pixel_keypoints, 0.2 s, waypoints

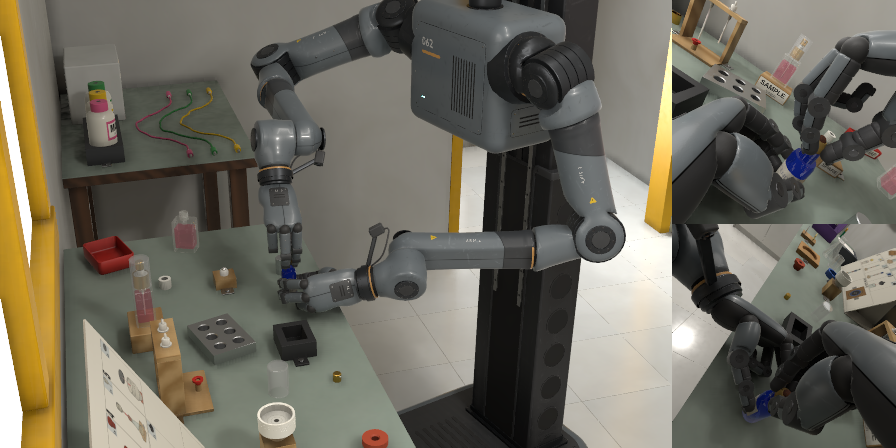R -84 62 1729, 1 89 45, 15 44 -88, 6, tips 17 34 123, 24 54 124, 6 59 124, -13 40 59. L -83 110 1742, -67 1 74, 71 -30 64, 19, tips 18 -25 123, 25 -62 125, 6 -60 124, -14 -43 56. Base. Camera 884, -1 -90 -43

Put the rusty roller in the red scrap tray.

R452455498453540496454547499t503528487i499488494m500485492r500500499 L498595501461589498451596504t506455479i498528487m500520490r500500500 B500500500
